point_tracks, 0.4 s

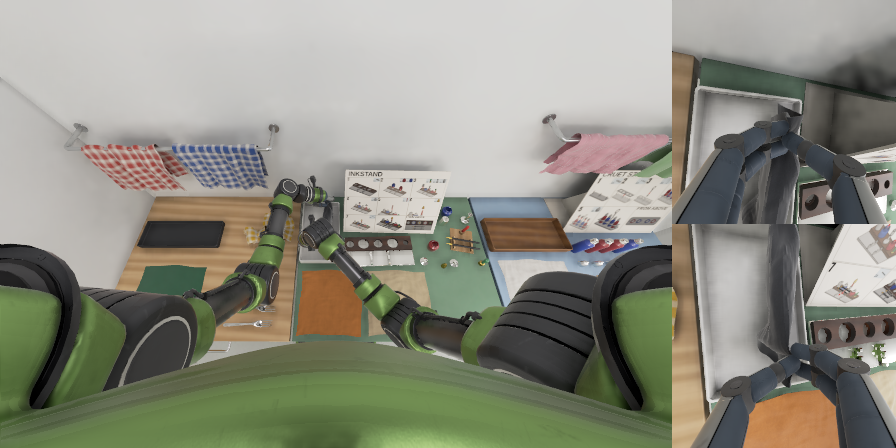R -56 66 911, 29 13 95, 95 -13 -27, 0, tips 0 8 139, 12 16 145, -12 17 145. L -47 -96 992, 28 12 95, 95 -13 -27, 0, tips 0 6 141, 12 -3 144, -12 -2 144. Base. Head 0 63. Camera 959, 0 -46 -89
0: (309.6, 237.1, 0.798)
1: (318.9, 239.5, 0.914)
2: (323.5, 238.9, 0.909)
3: (0.000, 0.008, 0.139)
4: (0.012, 0.016, 0.145)
5: (-0.012, 0.017, 0.145)
10: (314.3, 194.8, 0.878)
11: (326.5, 201.0, 0.989)
12: (322.3, 201.8, 0.994)
13: (0.000, 0.006, 0.141)
14: (0.012, -0.003, 0.144)
15: (-0.012, -0.002, 0.144)
base: (0.000, 0.000, 0.000)
head: (0.002, 1.093)

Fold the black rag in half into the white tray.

0: (304.4, 238.8, 0.806)
1: (314.8, 240.7, 0.923)
2: (319.3, 240.1, 0.917)
3: (0.000, 0.024, 0.128)
4: (0.012, -0.002, 0.138)
5: (-0.012, -0.001, 0.138)
10: (309.8, 196.1, 0.887)
11: (322.7, 202.1, 0.998)
12: (318.6, 202.8, 1.003)
13: (0.000, -0.011, 0.131)
14: (0.012, 0.013, 0.135)
15: (-0.012, 0.012, 0.136)
